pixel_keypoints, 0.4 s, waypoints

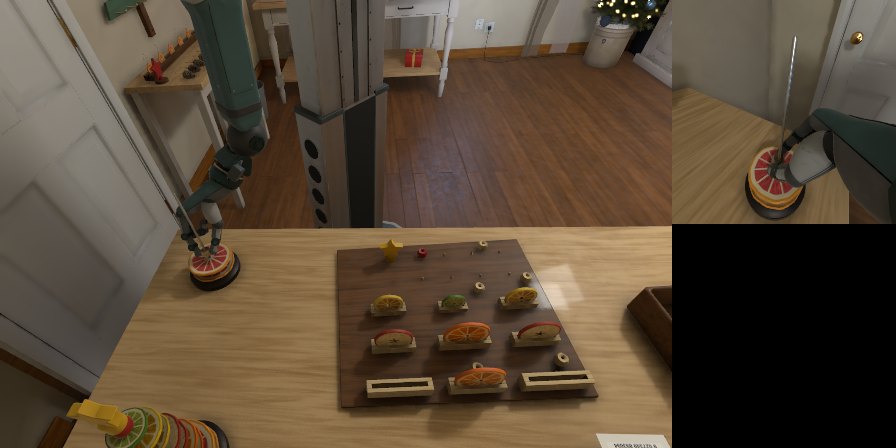R -262 50 671, 10 97 20, -99 10 1, 7, tips 16 30 124, 16 60 126, 7 44 67. Base. Camera 564, -7 -70 -71

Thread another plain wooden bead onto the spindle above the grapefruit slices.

R360450512378538512362540512t500495500i499505500m500500499 B500500500
